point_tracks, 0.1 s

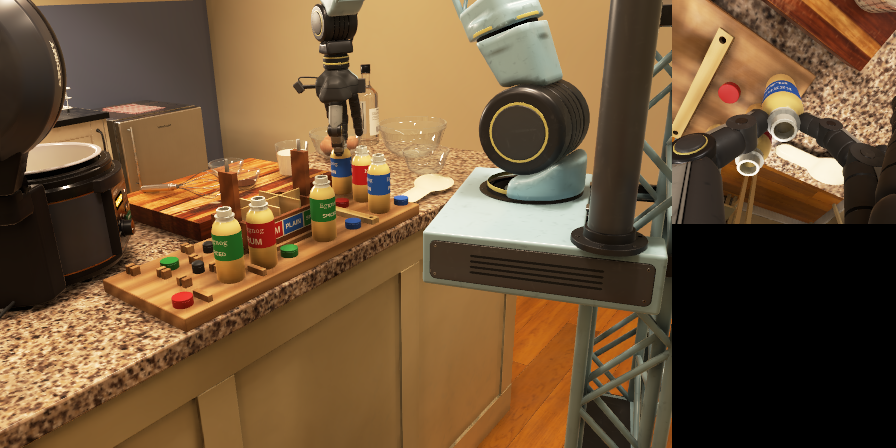R 11 -193 1437, 5 92 39, 16 -39 91, 26, tips 0 -26 175, 30 110 169, 0 23 177, -30 110 168. Camera 470, -5 -94 -34
0: (336.8, 92.0, 1.391)
1: (337.9, 145.0, 1.416)
2: (340.9, 139.9, 1.458)
3: (0.000, -0.026, 0.175)
4: (0.030, 0.110, 0.169)
5: (0.000, 0.023, 0.177)
6: (-0.030, 0.110, 0.168)

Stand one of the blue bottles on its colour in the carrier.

0: (335.9, 72.6, 1.376)
1: (337.6, 125.8, 1.408)
2: (339.6, 122.6, 1.436)
3: (0.000, -0.005, 0.167)
4: (0.030, 0.103, 0.173)
5: (0.000, -0.008, 0.163)
6: (-0.030, 0.102, 0.173)
